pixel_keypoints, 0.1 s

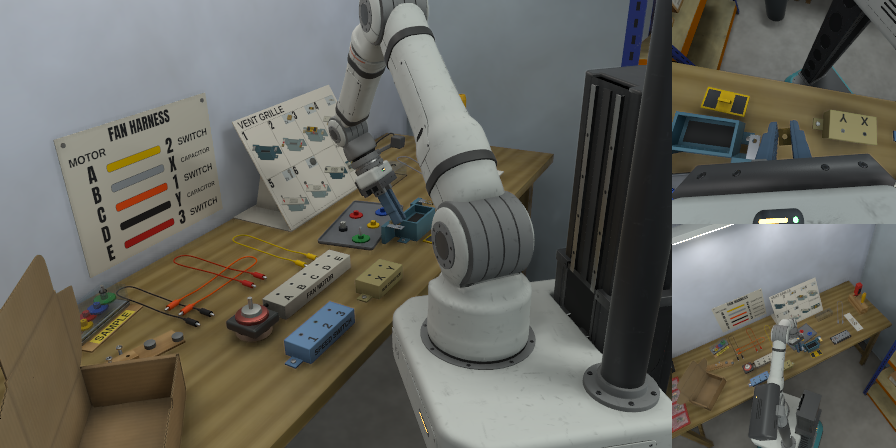R 136 -15 1337, 49 87 7, -37 28 -89, 16. Base. Camera 650, -6 -90 -42

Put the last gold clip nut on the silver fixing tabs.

R547421517575489511571494524 B500500500
